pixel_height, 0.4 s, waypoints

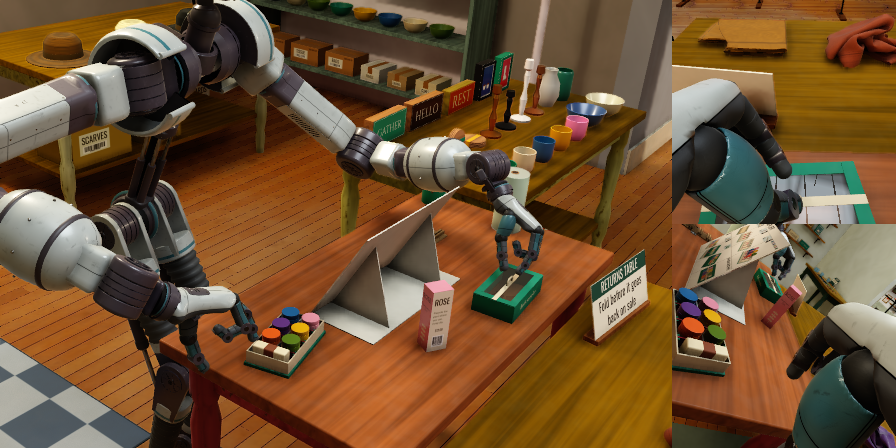R -142 885 1264, 32 94 8, 79 -31 53, 55, tips 21 6 153, 21 110 154, 9 54 93. L 477 946 1744, -20 86 -48, -94 -2 35, 5, tips 22 -40 153, 24 -76 155, 8 -54 93. Base. Camera 1039, 3 44 90, 100 -6 0

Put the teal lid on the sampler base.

R226347154500500500499t500500500i500500500m500500500 L510274067500500500501t500500500i500500500m500500500 B500500500
